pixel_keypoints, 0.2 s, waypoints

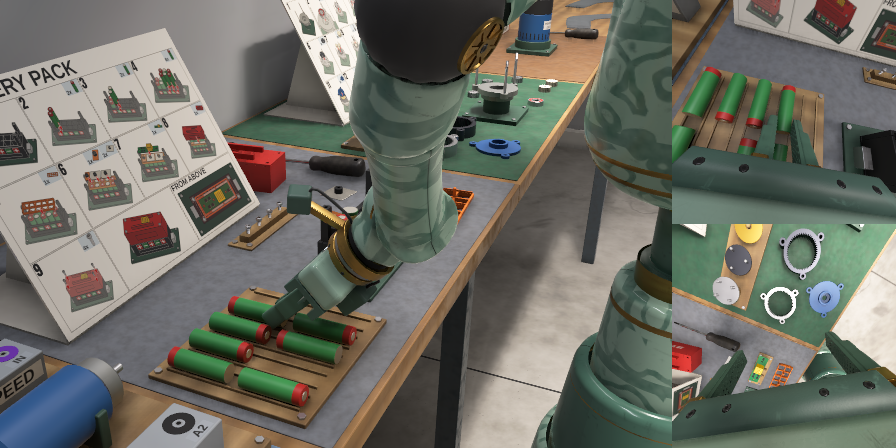R 194 -311 1283, 0 90 43, 98 -9 18, 110. L -62 97 845, -64 51 58, 44 -38 82, 20. Base. Camera 467, 0 -91 -42

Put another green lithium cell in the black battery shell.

L513521489452592487437610494 B500500500
